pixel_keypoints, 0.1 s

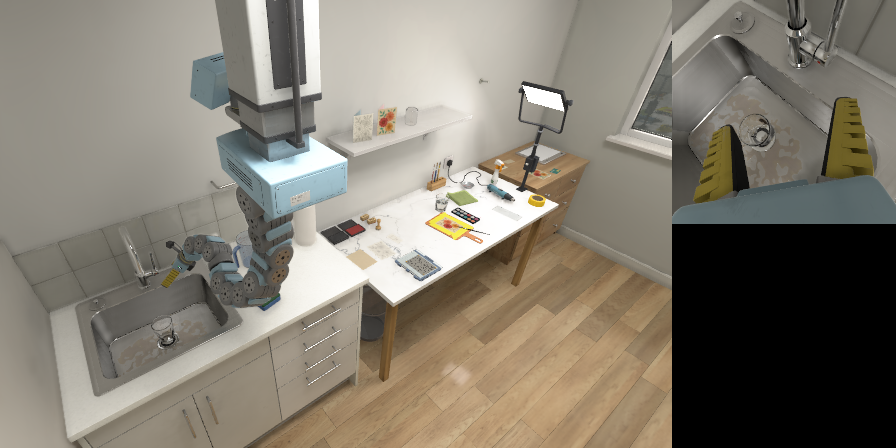R -698 216 1594, -69 59 42, 1 -58 81, 92. Base. Camera 1361, 0 -82 -58

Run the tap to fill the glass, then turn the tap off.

R343534506324573502334545508 B500500500
